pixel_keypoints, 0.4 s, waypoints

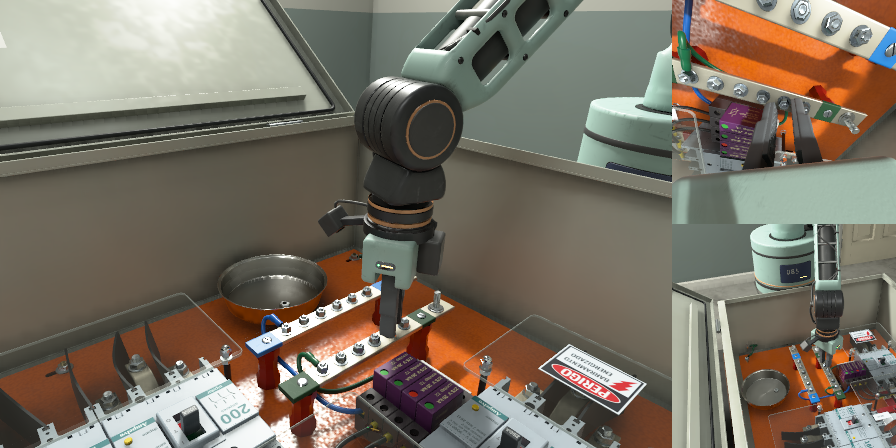R 59 120 509, -2 92 39, 35 -36 86, 15. Camera 1005, 2 -92 -39

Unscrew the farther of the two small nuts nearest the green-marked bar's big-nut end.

R560513501538667518565656484
